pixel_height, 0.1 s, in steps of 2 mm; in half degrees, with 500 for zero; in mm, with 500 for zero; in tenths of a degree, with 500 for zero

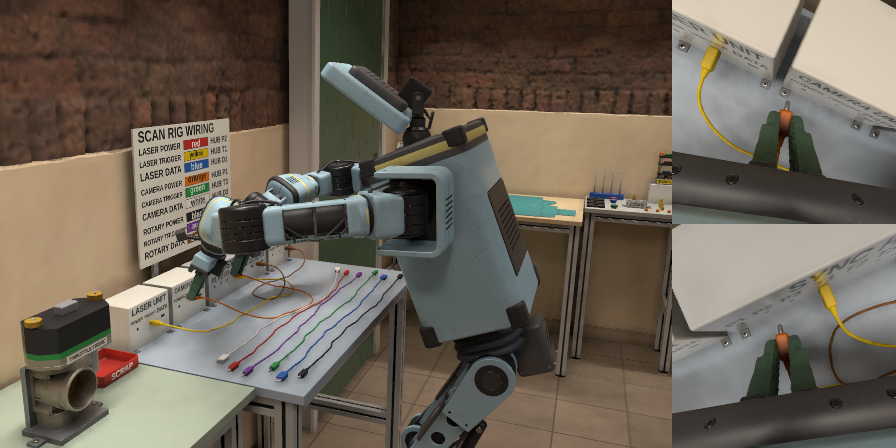R -272 542 1729, -34 91 23, 55 0 83, 12. L -350 540 1527, -42 91 7, 16 0 99, 12. Base. Camera 1454, 0 23 97, 100 -1 0

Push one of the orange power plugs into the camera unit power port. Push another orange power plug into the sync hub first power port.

R227277449500483501488 L192297449500517500488 B500500500
